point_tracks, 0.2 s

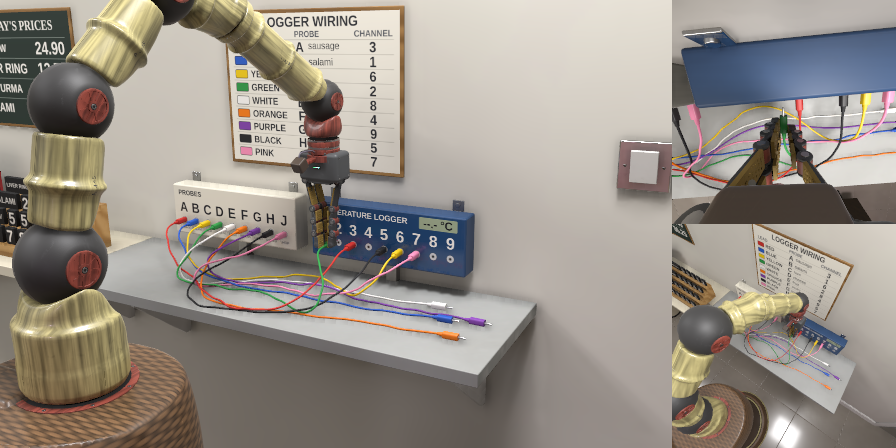R -18 27 1501, 3 96 28, 84 13 -53, 11. Base. Camera 549, -3 -96 -28
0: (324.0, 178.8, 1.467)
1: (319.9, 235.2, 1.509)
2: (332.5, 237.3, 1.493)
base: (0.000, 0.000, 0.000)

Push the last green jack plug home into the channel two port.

0: (323.8, 182.9, 1.481)
1: (321.3, 238.8, 1.521)
2: (329.7, 240.2, 1.511)
